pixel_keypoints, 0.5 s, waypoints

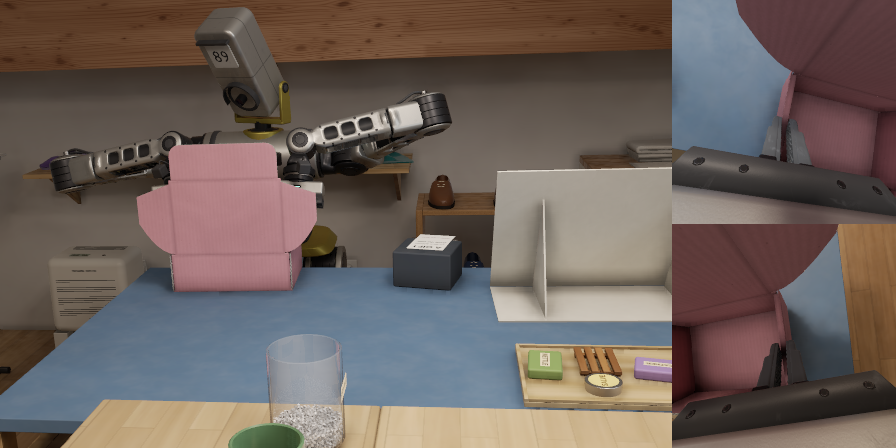R -330 34 1763, 10 97 -22, -99 11 4, 9. L -89 30 1737, -7 97 -23, -100 -5 8, 9. Base. Camera 537, -4 -97 -24

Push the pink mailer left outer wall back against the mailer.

R342434499356513499332516500 L462431499447512499470513499 B500500500
